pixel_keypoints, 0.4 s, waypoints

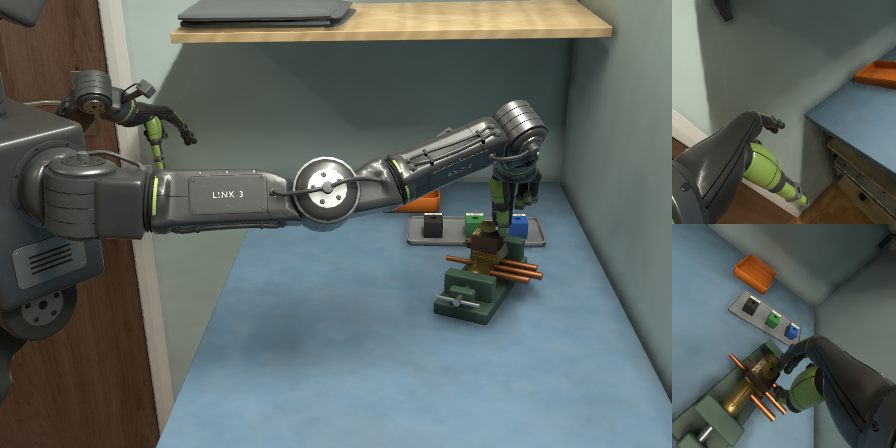R 272 1 1308, 3 91 41, 22 -40 89, 25, tips 12 29 123, 24 69 125, 6 69 125, -10 40 66, -21 39 59. L -328 -145 1634, 37 82 44, -34 56 -75, 96, tips 15 12 123, 24 -105 124, 6 -106 125, -10 -40 67, -21 -39 59. Base. Camera 653, -3 -92 -40

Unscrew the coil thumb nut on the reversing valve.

R651397498647510496648492500t502497500i500500501m500500500r500500500l500500500 L313315499326414499354373499t500500500i500500500m500500500r500500500l500500500 B500500500
